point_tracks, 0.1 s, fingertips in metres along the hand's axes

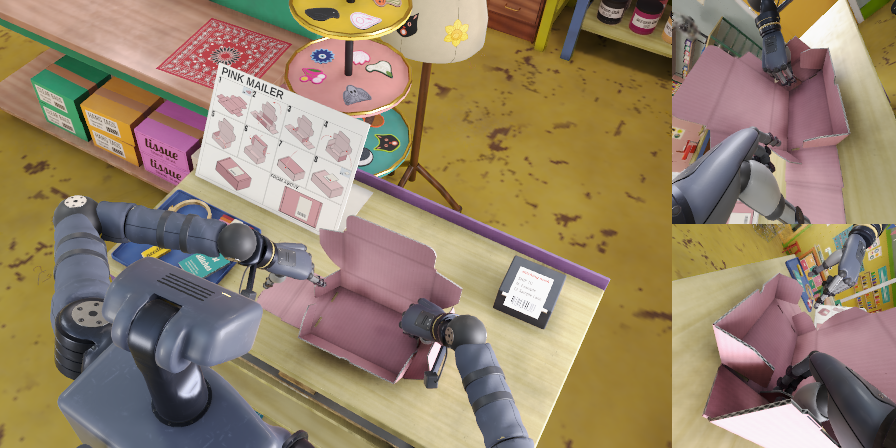R 180 233 1492, 20 34 92, -83 -43 34, 0, tips 13 41 123, 23 52 124, 6 54 124, -10 42 56, -22 42 51. L -86 127 1500, -3 42 91, -100 2 -5, 72, tips 15 12 123, 16 -106 124, 6 -44 74, -10 -40 66, -21 -39 60. Base. Camera 2190, 1 -64 -76
0: (414.7, 321.6, 1.382)
1: (424.5, 335.8, 1.489)
2: (416.2, 331.1, 1.496)
3 thumb: (0.013, 0.041, 0.123)
4 index: (0.023, 0.052, 0.124)
5 middle: (0.006, 0.054, 0.124)
6 ring: (-0.010, 0.042, 0.056)
7 little: (-0.022, 0.042, 0.051)
10: (292.9, 262.2, 1.391)
11: (272.3, 283.5, 1.498)
12: (316.0, 282.4, 1.503)
13 thumb: (0.015, 0.012, 0.123)
14 index: (0.016, -0.106, 0.124)
15 middle: (0.006, -0.044, 0.074)
16 ring: (-0.010, -0.040, 0.066)
17 little: (-0.021, -0.039, 0.060)
base: (0.000, 0.000, 0.000)

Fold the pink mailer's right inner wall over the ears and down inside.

0: (414.0, 324.1, 1.391)
1: (423.6, 338.8, 1.497)
2: (415.4, 334.3, 1.504)
3 thumb: (0.018, 0.060, 0.115)
4 index: (0.021, 0.044, 0.121)
5 middle: (0.005, 0.048, 0.120)
7 little: (-0.021, 0.041, 0.052)
10: (291.6, 254.1, 1.416)
11: (272.3, 278.1, 1.521)
12: (314.9, 271.1, 1.529)
13 thumb: (0.016, 0.013, 0.123)
14 index: (0.015, -0.106, 0.124)
15 middle: (0.006, -0.043, 0.074)
